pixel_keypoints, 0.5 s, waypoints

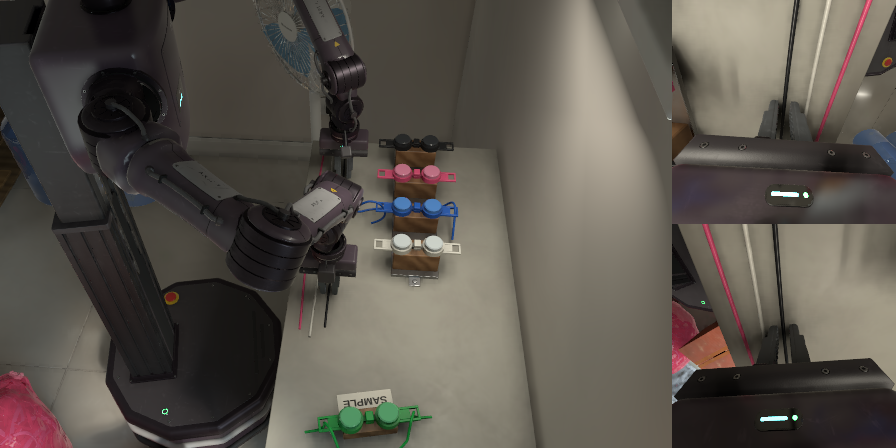R -14 131 1267, 1 65 76, 100 7 -7, 14. L 19 -126 1489, 0 65 76, -100 -4 4, 14. Base. Camera 1057, -1 -65 -76

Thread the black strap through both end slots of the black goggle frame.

R491539500487593500497594501 L507365500503421500511422500 B501500500
